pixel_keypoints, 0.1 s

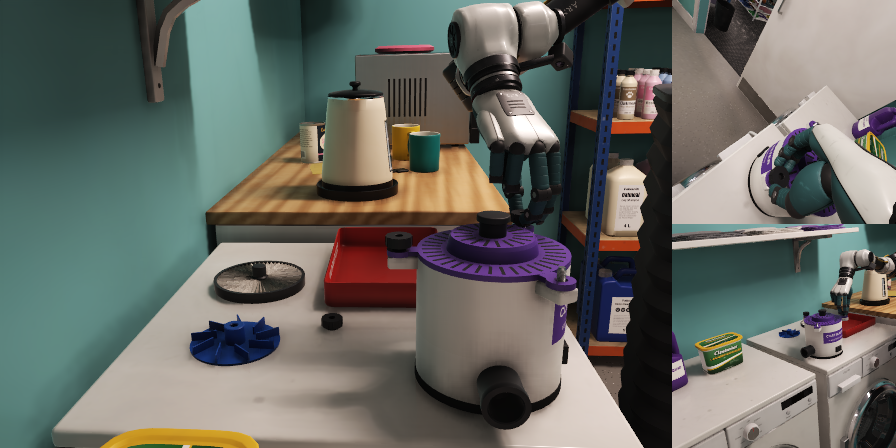R 221 -17 686, 2 96 29, 21 28 -94, 21, tips 15 29 124, 23 64 125, 7 65 125, -10 42 57, -22 42 51. Base. Camera 354, -3 -96 -28

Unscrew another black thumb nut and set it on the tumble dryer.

R693321498677473485696479512t499514496i499495499m500494498r500502499l500500500 B500500500
